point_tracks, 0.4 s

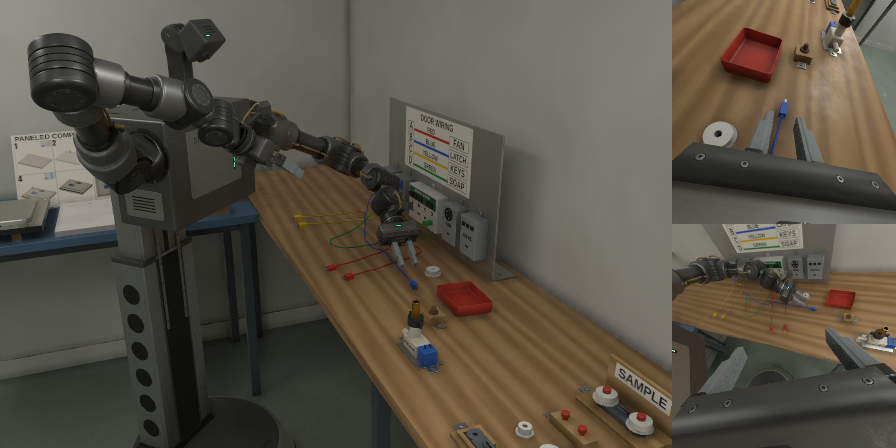R -126 -128 1377, 54 35 76, 72 27 -64, 110. L 198 105 1688, 24 82 -52, -96 10 -28, 29. Base. Camera 1568, -2 -94 -35
0: (244.1, 142.1, 1.286)
1: (260.4, 160.3, 1.419)
2: (298.7, 172.6, 1.336)
10: (394.1, 225.4, 1.751)
11: (398.5, 262.1, 1.681)
12: (414.9, 260.0, 1.695)
base: (0.000, 0.000, 0.000)

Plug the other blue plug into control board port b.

0: (244.1, 142.2, 1.286)
1: (260.4, 160.4, 1.419)
2: (298.7, 172.7, 1.336)
10: (394.3, 228.7, 1.751)
11: (398.6, 265.2, 1.680)
12: (415.1, 263.0, 1.693)
